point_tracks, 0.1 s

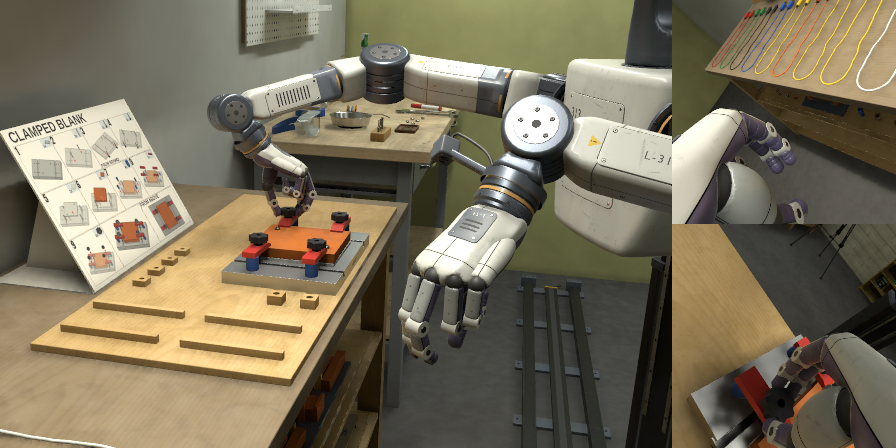R -95 -29 1513, 1 95 30, 97 -8 24, 25, tips 15 28 124, 23 68 125, 6 67 124, -10 41 58, -21 40 53. L 103 115 769, -6 96 28, 73 -14 67, 32, tips 15 -23 124, 23 -70 126, 6 -70 125, -10 -40 66, -22 -39 59. Base. Camera 494, 3 -96 -29
0: (284.7, 147.3, 1.478)
1: (274.9, 209.0, 1.508)
2: (297.6, 207.2, 1.519)
3: (0.015, 0.028, 0.124)
4: (0.023, 0.068, 0.125)
5: (0.006, 0.067, 0.124)
6: (-0.010, 0.041, 0.058)
7: (-0.021, 0.040, 0.053)
10: (452.0, 223.1, 0.736)
11: (455.5, 333.4, 0.786)
12: (421.8, 346.3, 0.751)
13: (0.015, -0.023, 0.124)
14: (0.023, -0.070, 0.126)
15: (0.006, -0.070, 0.125)
16: (-0.010, -0.040, 0.066)
17: (-0.022, -0.039, 0.059)
base: (0.000, 0.000, 0.000)

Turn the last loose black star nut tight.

0: (284.9, 147.2, 1.480)
1: (278.9, 207.8, 1.516)
2: (294.1, 208.4, 1.511)
3: (0.020, 0.064, 0.108)
4: (0.021, 0.048, 0.118)
5: (0.006, 0.051, 0.117)
6: (-0.010, 0.041, 0.057)
7: (-0.021, 0.040, 0.052)
10: (452.1, 223.0, 0.736)
11: (455.5, 333.4, 0.786)
12: (422.1, 346.2, 0.751)
17: (-0.021, -0.040, 0.059)
